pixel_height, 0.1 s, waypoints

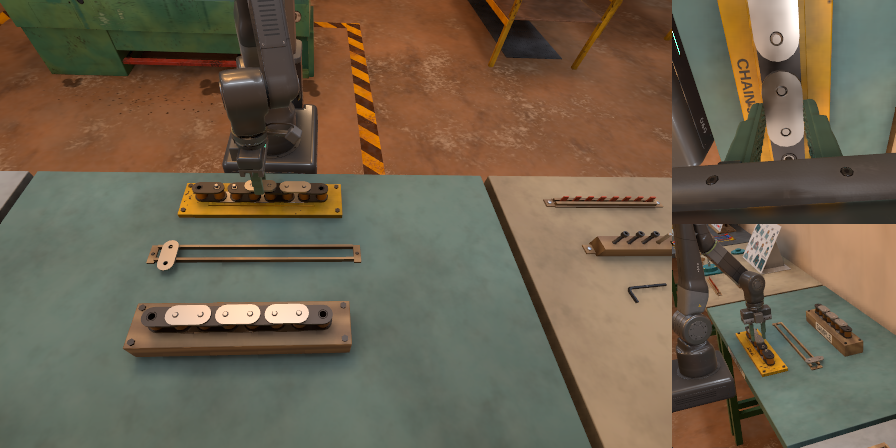R -147 558 527, 0 100 0, 3 0 -100, 32. Base. Camera 626, 4 80 60, 100 -5 0

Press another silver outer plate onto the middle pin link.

R259183065500500500468 B500500500
